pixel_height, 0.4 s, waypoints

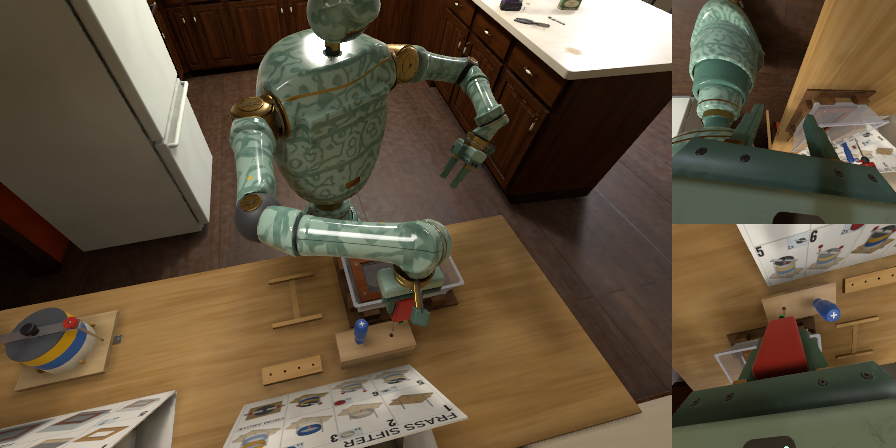R 121 612 272, 0 100 -1, -98 0 -22, 42. L 352 718 748, -45 83 -32, 19 -26 -95, 57. Base. Camera 854, -2 78 62, 100 2 0

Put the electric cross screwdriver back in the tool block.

R399310212500501500490 L448178136 B500500500
